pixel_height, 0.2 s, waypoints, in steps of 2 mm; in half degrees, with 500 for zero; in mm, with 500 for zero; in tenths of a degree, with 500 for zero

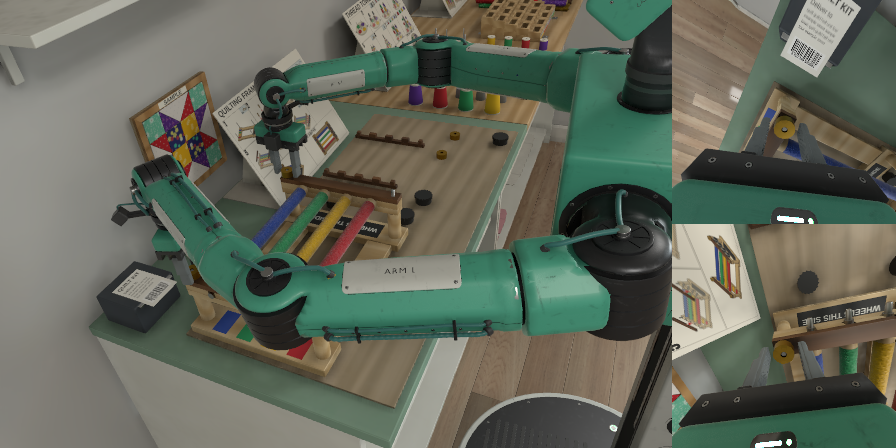R -190 701 1125, 0 100 0, 89 0 -46, 41. L -353 699 792, 0 100 0, 13 0 99, 41. Base. Camera 1677, -6 61 79, 99 10 0

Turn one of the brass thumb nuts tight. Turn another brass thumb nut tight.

R286169488501441500500 L190268489501441500500 B500500500
